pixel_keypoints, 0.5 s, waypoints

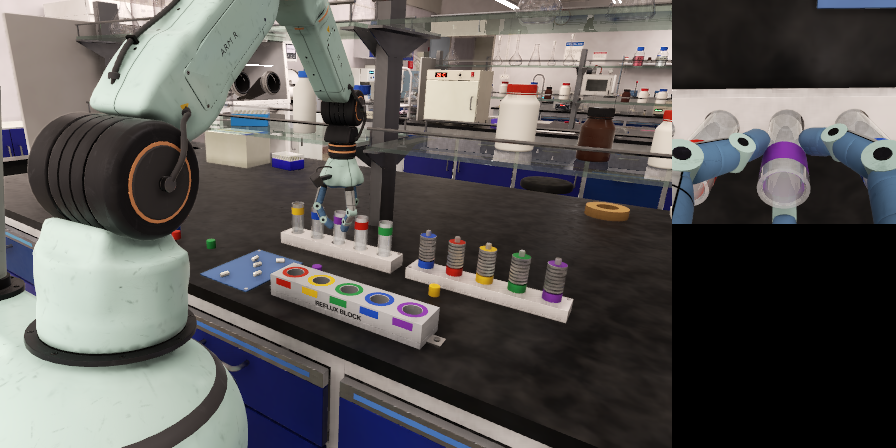R 10 -1 1010, -2 95 32, -42 -30 86, 23, tips 0 -19 145, 18 10 145, -17 10 144. Base. Camera 1205, 2 -95 -31

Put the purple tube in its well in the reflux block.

R500381465502466472496462460t500514493i482490490m517490490
